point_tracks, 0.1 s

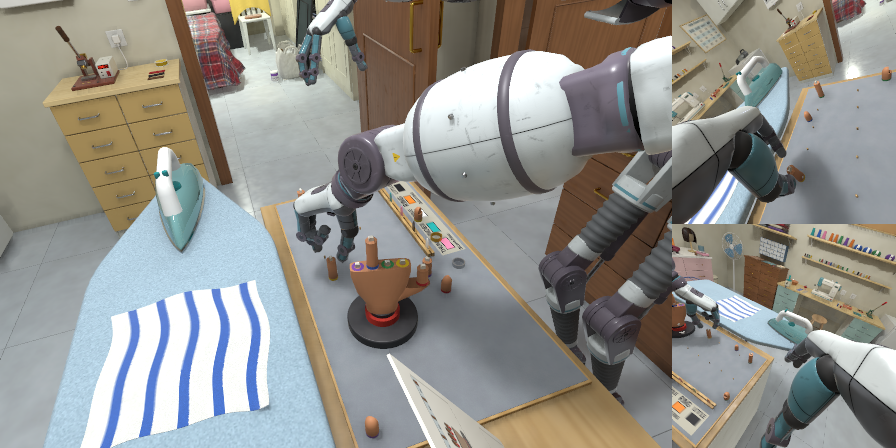R 2 -379 1022, 21 90 38, -89 34 -31, 119, tips 21 -14 152, 30 130 154, 6 130 154. L -13 45 763, 8 79 60, 85 27 -46, 19, tips 21 -30 153, 22 -85 155, 9 -54 92. Camera 573, -10 -80 -60
0: (325.0, 16.7, 0.975)
1: (360.1, 63.4, 1.043)
2: (310.2, 76.2, 1.000)
3: (0.021, -0.014, 0.152)
4: (0.030, 0.130, 0.154)
5: (0.006, 0.130, 0.154)
10: (321.4, 192.8, 0.691)
11: (336.7, 250.3, 0.754)
12: (319.0, 244.2, 0.772)
13: (0.021, -0.030, 0.153)
14: (0.022, -0.085, 0.155)
15: (0.009, -0.054, 0.092)

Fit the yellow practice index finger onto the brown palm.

0: (325.6, 16.4, 0.975)
1: (360.6, 63.1, 1.043)
2: (310.7, 75.8, 1.000)
3: (0.021, -0.013, 0.152)
5: (0.006, 0.130, 0.155)
10: (322.8, 194.0, 0.692)
11: (337.5, 251.3, 0.756)
12: (319.7, 245.0, 0.773)
13: (0.021, -0.031, 0.153)
14: (0.023, -0.085, 0.155)
